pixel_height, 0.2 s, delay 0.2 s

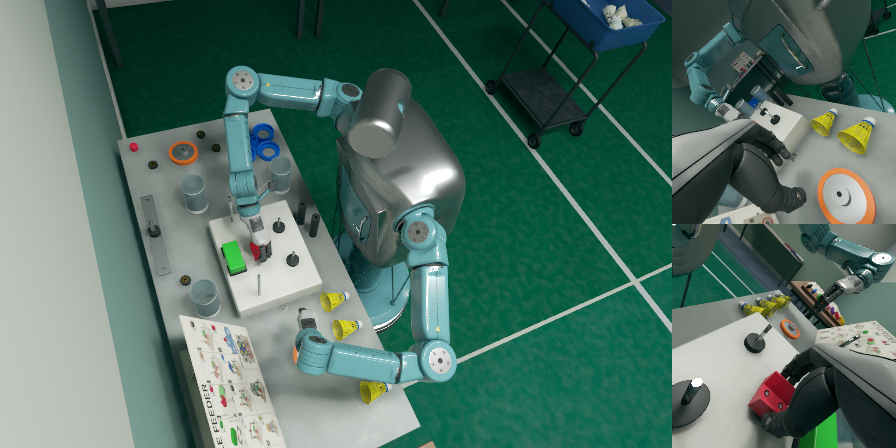R -62 1231 647, -1 100 0, 41 0 -91, 47, tips 15 16 124, 21 78 125, 4 78 125. L 84 1171 369, 0 100 0, 15 0 -99, 44, tips 15 -17 124, 21 -76 125, 4 -76 125. Base. Camera 1330, 11 85 52, 99 -13 0

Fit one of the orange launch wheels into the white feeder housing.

R257228165500513500499t500502500i500500500m500500500 L311346076499499500499t500500500i500500500m500500500 B500500500
